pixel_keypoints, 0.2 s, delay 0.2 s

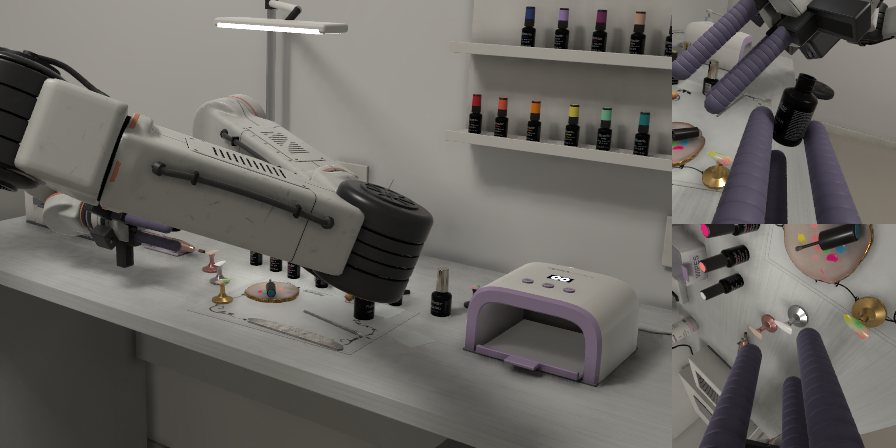R -166 8 1465, -9 57 82, 54 71 -44, 32. L -251 13 1435, 81 18 -55, -49 -31 -82, 27. Camera 501, 3 -97 -26

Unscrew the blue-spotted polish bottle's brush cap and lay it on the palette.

R375395505371466499381501489 L286491500334508508343514492
